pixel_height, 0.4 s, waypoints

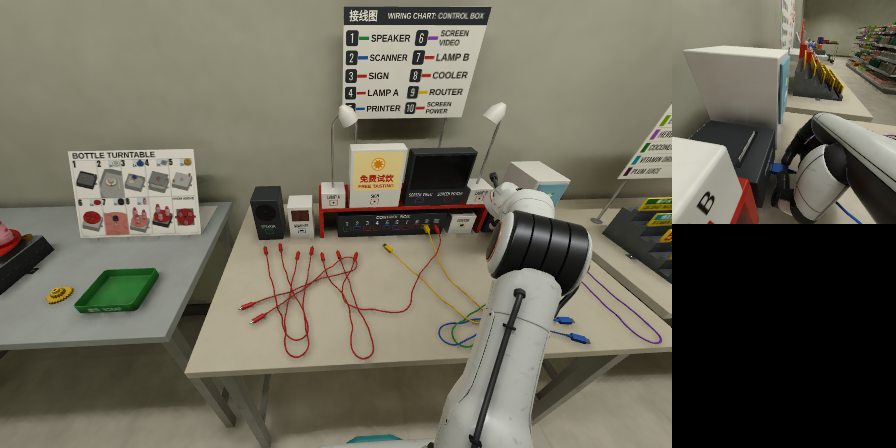R 606 589 748, 4 86 51, 100 0 -7, 2, tips 24 49 154, 26 82 157, 9 64 89, -15 61 79, -31 59 72. Base. Head -3 37. Camera 622, 0 60 80, 100 0 0

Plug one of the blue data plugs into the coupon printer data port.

R499226034500502499498t504523488i505477486m500500500r500500500l501500500 B500500500
